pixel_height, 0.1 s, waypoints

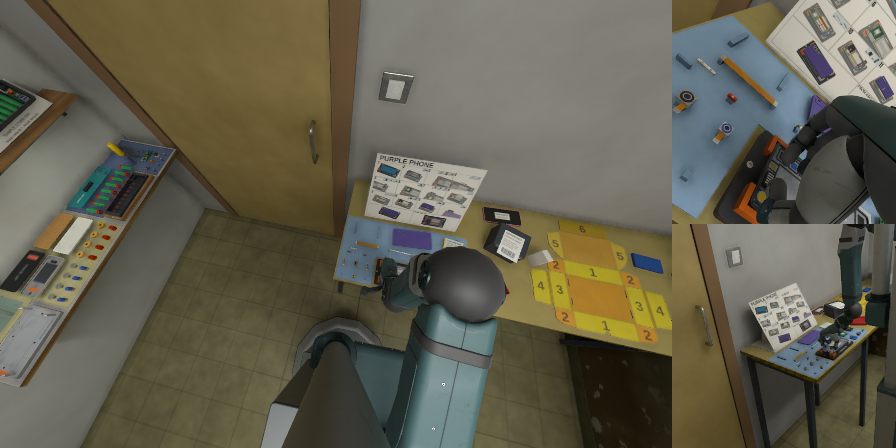R 183 869 180, 0 100 0, 25 0 97, 9, tips 18 30 107, 18 64 108, 6 44 74. Base. Head 100 66. Camera 908, 0 91 41, 100 0 0

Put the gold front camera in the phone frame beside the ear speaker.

R382272039501500500501t500500500i500500500m499500500 B490500500 E499500
